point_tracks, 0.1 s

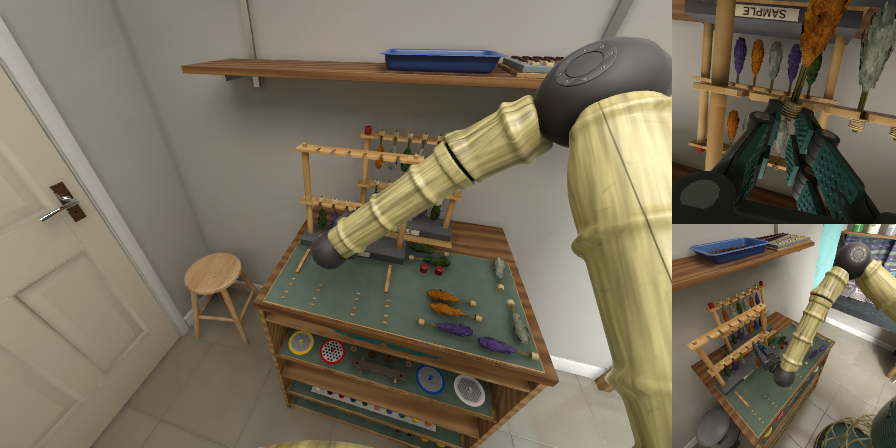R 95 -30 782, 48 -39 79, -86 -40 32, 16. Camera 647, 0 -80 -60
0: (349.4, 229.5, 0.687)
1: (372.1, 215.4, 0.776)
2: (361.3, 210.8, 0.787)

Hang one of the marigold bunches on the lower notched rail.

0: (347.1, 229.2, 0.694)
1: (367.1, 210.3, 0.781)
2: (356.5, 207.2, 0.791)
